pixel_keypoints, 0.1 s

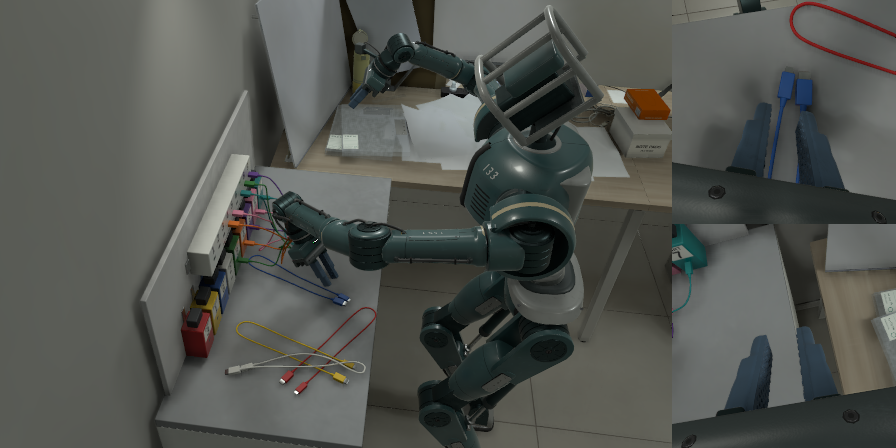R 52 -352 1812, -58 56 59, 13 -65 75, 22. L -16 133 1569, 47 83 30, -54 54 -64, 22. Base. Camera 1175, 2 -76 -65

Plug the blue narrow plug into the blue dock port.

R543272500 L469520501 B500500500
